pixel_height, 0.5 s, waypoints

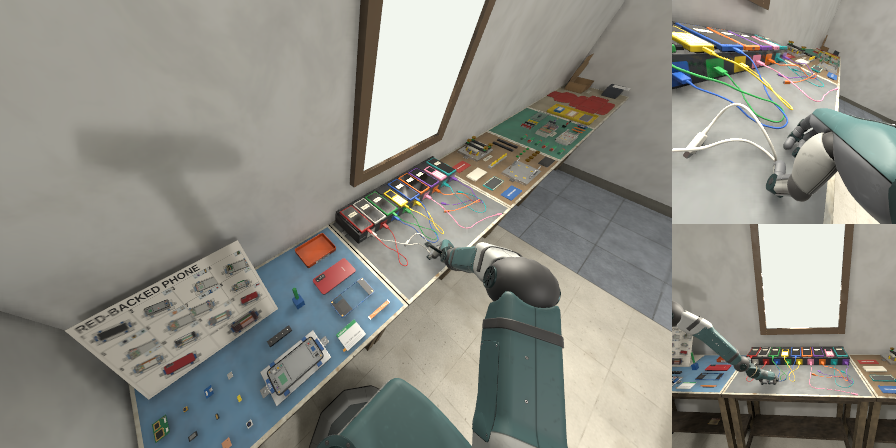R 414 820 526, -25 93 27, 72 -1 69, 11, tips 17 28 107, 17 66 108, 6 43 74. Base. Head 52 50. Camera 825, 0 77 64, 100 0 0

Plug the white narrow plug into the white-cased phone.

R435244057490486490497t500501500i500499500m500500501 B500500500
